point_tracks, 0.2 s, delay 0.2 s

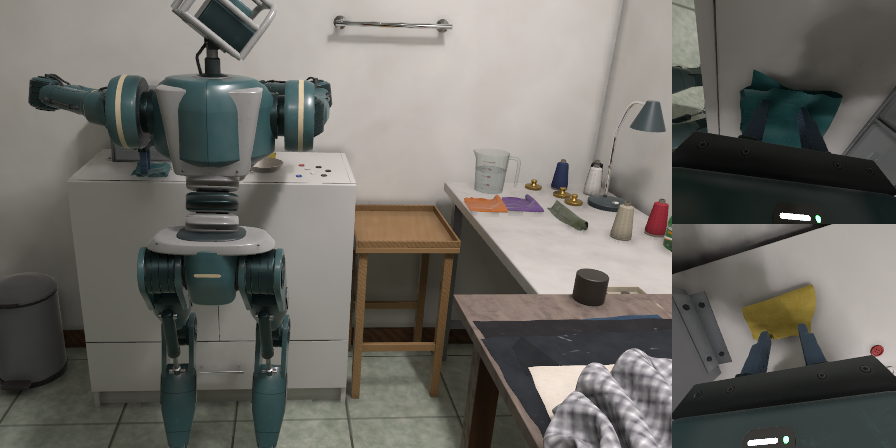R -269 -279 2190, -5 81 58, 100 1 7, 39. L -618 -182 1999, -3 93 36, -11 -36 93, 39. Base. Camera 1416, 4 -94 -35
0: (258.8, 113.8, 2.120)
1: (251.3, 144.6, 2.188)
2: (267.9, 144.8, 2.192)
10: (142.1, 130.6, 1.956)
11: (146.7, 164.5, 2.026)
12: (143.4, 169.5, 1.971)
base: (0.000, 0.000, 0.000)

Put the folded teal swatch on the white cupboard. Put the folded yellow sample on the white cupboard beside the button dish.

0: (258.7, 113.8, 2.121)
1: (251.2, 144.5, 2.188)
2: (267.8, 144.8, 2.192)
10: (141.6, 124.9, 1.950)
11: (145.8, 159.2, 2.020)
12: (142.5, 164.0, 1.965)
